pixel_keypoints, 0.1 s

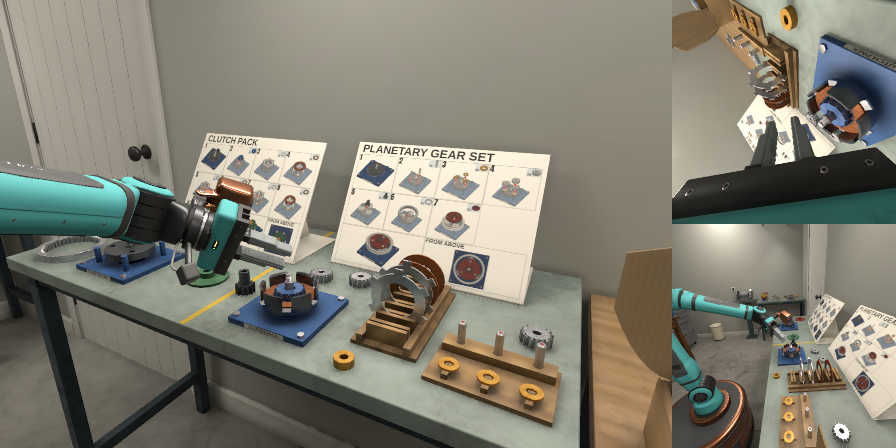R -91 53 688, 88 32 34, -46 76 47, 20. Camera 406, -1 -95 -32

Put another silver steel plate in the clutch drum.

R404485510474533475464550489
